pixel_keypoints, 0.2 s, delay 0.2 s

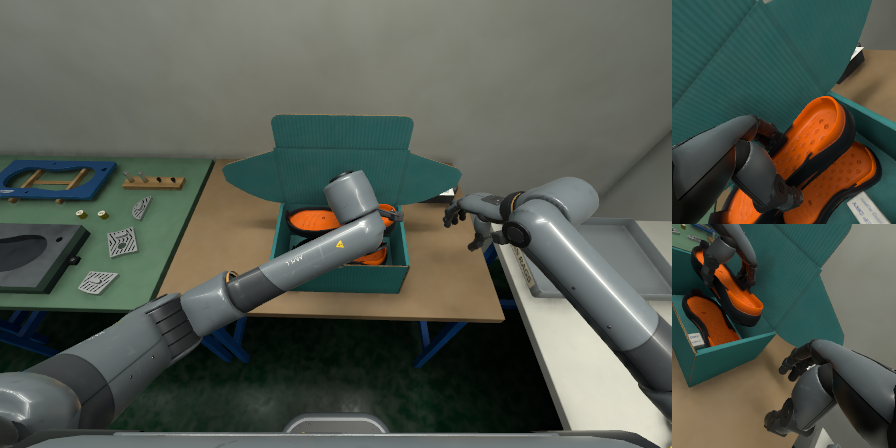R 284 20 644, -1 61 79, -40 -72 56, 56, tips 17 11 124, 27 83 125, 6 83 125, -16 84 121. L 27 -8 682, -10 61 79, -6 78 -62, 57, tips 16 -12 124, 27 -85 125, 6 -86 125, -16 -88 121. Base. Head 0 52. Camera 710, 0 -62 -79

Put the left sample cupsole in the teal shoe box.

R646457500636533497613492503t500500500i500500500m500499500r500500500 L516472592507532589510503572t501479497i500512500m500507499r500502500 B500500500
